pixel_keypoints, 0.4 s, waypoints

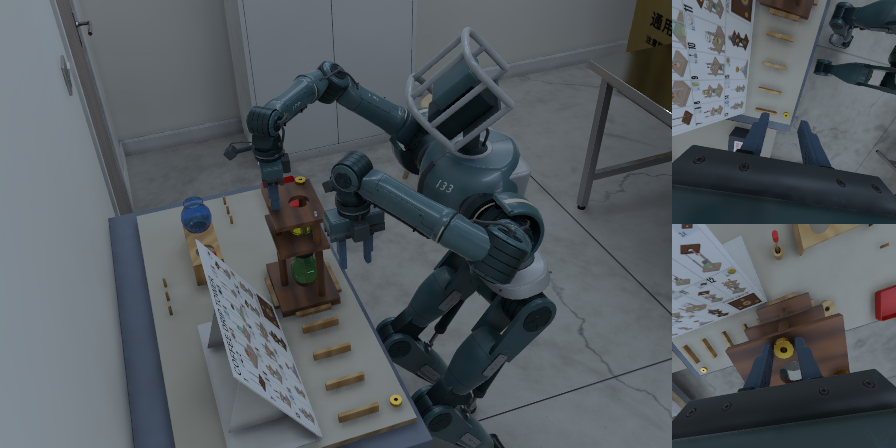R -145 -57 1622, 5 79 61, -20 -59 78, 31. L 39 70 1396, 4 80 60, 95 -22 23, 41. Base. Camera 1252, -5 -79 -61

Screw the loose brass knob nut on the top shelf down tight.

R432398500446467506428458494 L517478501533544501503556500 B500500500
